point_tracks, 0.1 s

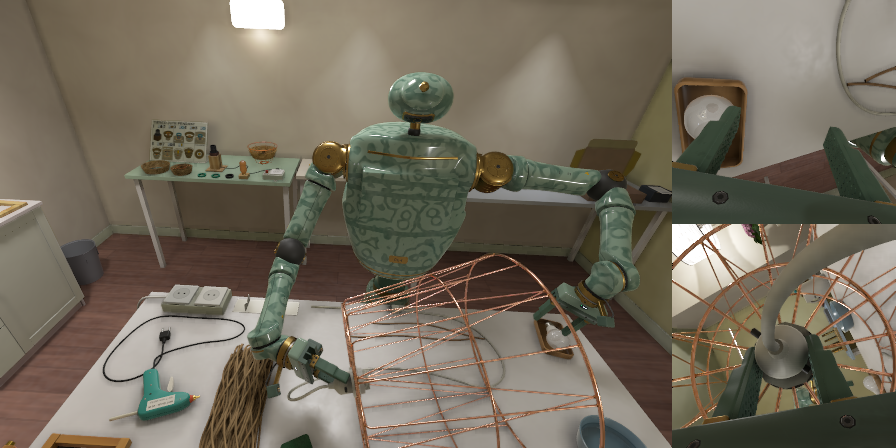R 17 335 676, 88 27 -39, 8 72 68, 38. L 608 279 893, -32 74 60, -87 -48 13, 74. Base. Camera 794, 3 -86 -51
0: (296.0, 355.5, 0.723)
1: (341.9, 374.7, 0.656)
2: (343.6, 385.3, 0.696)
10: (584.7, 296.8, 0.821)
11: (535.3, 313.7, 0.899)
12: (567.1, 330.9, 0.887)
base: (0.000, 0.000, 0.000)

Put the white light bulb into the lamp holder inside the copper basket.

0: (295.9, 355.6, 0.723)
1: (342.4, 378.4, 0.669)
2: (343.0, 382.0, 0.683)
10: (589.7, 304.2, 0.808)
11: (540.1, 317.9, 0.898)
12: (573.1, 333.2, 0.886)
